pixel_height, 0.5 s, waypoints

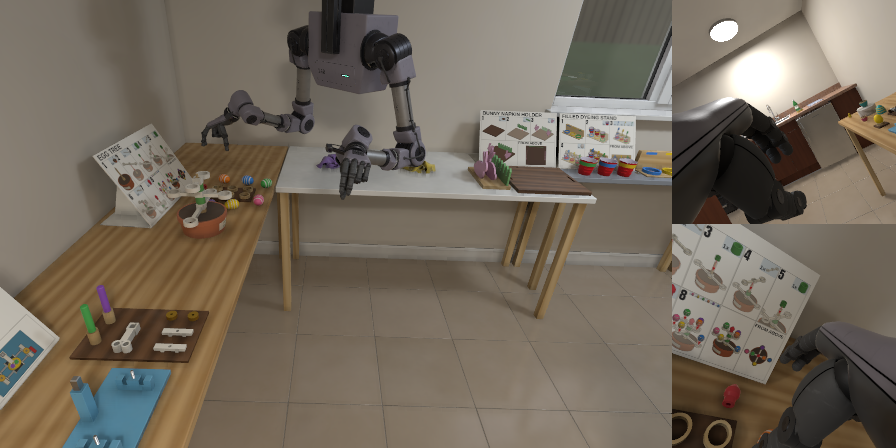R -484 533 1612, -11 99 -7, -95 -8 29, 90, tips 15 -6 124, 25 99 126, 5 100 125, -11 40 66, -27 38 60. L 39 438 973, -16 77 -62, -5 62 78, 41, tips 15 -19 124, 23 -75 126, 5 -74 125, -11 -40 66, -27 -38 59. Base. Camera 733, 2 48 88, 100 -4 0

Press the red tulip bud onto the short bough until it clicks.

R209153174495459503467t500515500i498481500m500483500r500500501l500500500 L343191295500500500501t500500500i500499500m500499500r500500500l500500500 B500500500
